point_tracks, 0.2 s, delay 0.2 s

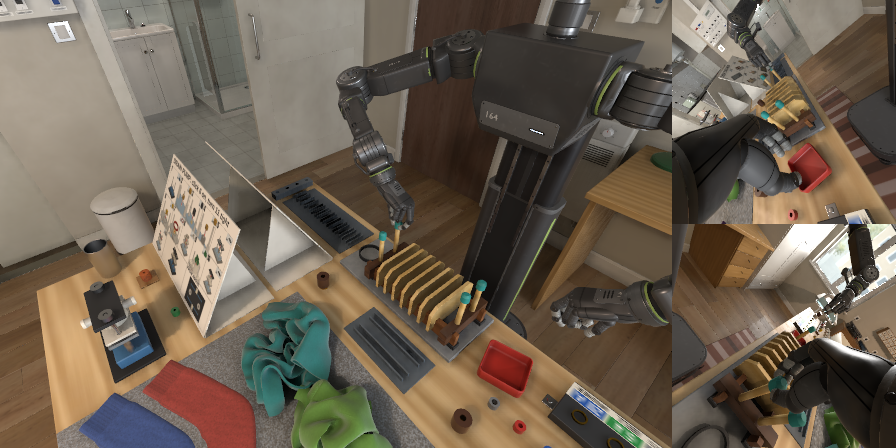R 158 -2 887, -3 83 56, 75 39 -54, 11, tips 13 28 104, 20 52 105, 5 51 105, -8 35 47, -18 35 43. L 429 180 620, 2 77 64, 77 39 -50, 29, tips 13 -19 104, 20 -60 105, 5 -60 105, -8 -34 55, -18 -33 50. Base. Camera 734, -2 -76 -65
0: (403.5, 179.9, 0.820)
1: (392.0, 219.9, 0.896)
2: (402.1, 224.5, 0.879)
3: (0.013, 0.028, 0.104)
4: (0.020, 0.052, 0.105)
5: (0.005, 0.051, 0.105)
6: (-0.008, 0.035, 0.047)
7: (-0.018, 0.035, 0.043)
10: (607.3, 279.1, 0.544)
11: (590.6, 331.5, 0.608)
12: (560.3, 316.8, 0.633)
13: (0.013, -0.019, 0.104)
14: (0.020, -0.060, 0.105)
15: (0.005, -0.060, 0.105)
16: (-0.008, -0.034, 0.055)
17: (-0.018, -0.033, 0.050)
base: (0.000, 0.000, 0.000)

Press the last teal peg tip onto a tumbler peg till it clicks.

0: (403.2, 183.0, 0.826)
1: (393.6, 223.2, 0.899)
2: (400.1, 226.3, 0.888)
3: (0.015, 0.051, 0.094)
4: (0.018, 0.039, 0.100)
5: (0.004, 0.040, 0.100)
10: (607.2, 279.1, 0.544)
11: (590.6, 331.5, 0.608)
12: (560.0, 316.7, 0.633)
16: (-0.008, -0.034, 0.054)
17: (-0.018, -0.033, 0.049)
